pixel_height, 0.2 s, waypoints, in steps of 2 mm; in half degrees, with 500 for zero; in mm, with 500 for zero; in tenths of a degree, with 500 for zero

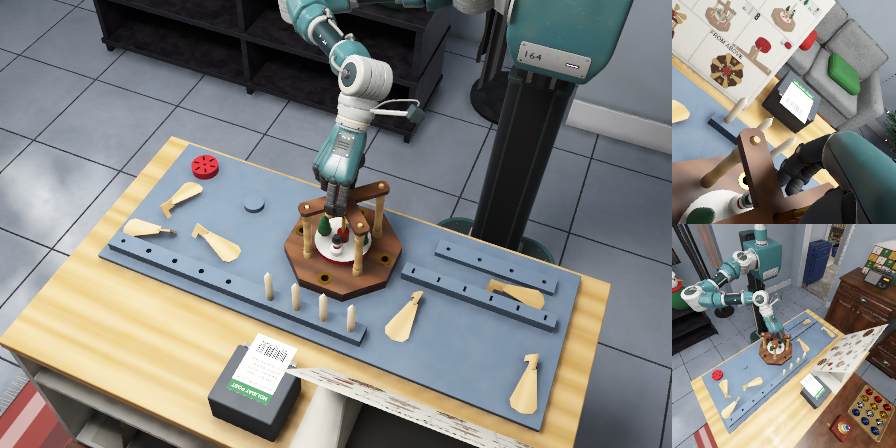R 24 964 846, -4 100 1, -39 0 -92, 47, tips 15 13 125, 23 76 125, 7 75 126, -10 43 56, -22 42 51. Base. Camera 1948, 1 78 63, 100 -1 0

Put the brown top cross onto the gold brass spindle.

R343199489500500500485t502521497i500490498m499490498r500499500l500500500 B500500500
